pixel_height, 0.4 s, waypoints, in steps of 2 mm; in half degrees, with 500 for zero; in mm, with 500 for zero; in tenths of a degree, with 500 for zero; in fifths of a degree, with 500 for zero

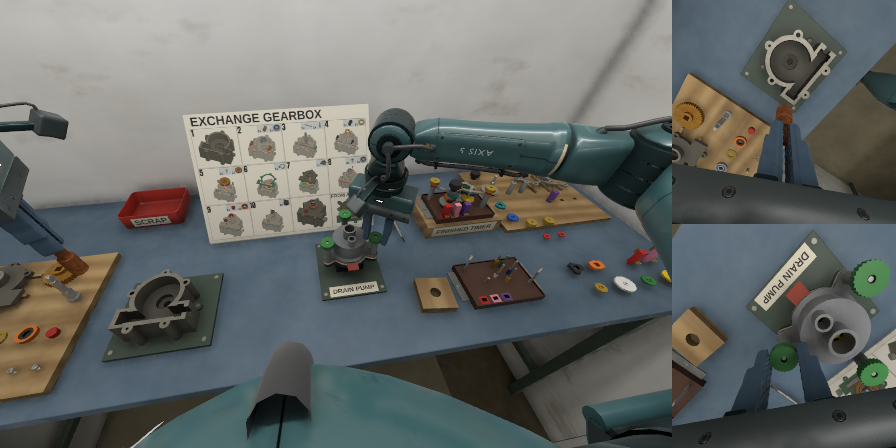R 80 383 355, -1 100 -1, -91 0 41, 27. L -378 259 228, 0 100 1, 55 1 -84, 5. Base. Head -9 45. Camera 1361, 0 70 71, 100 0 0

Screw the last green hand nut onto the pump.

R375235489499613499473 L047241551500500500495 B500500500
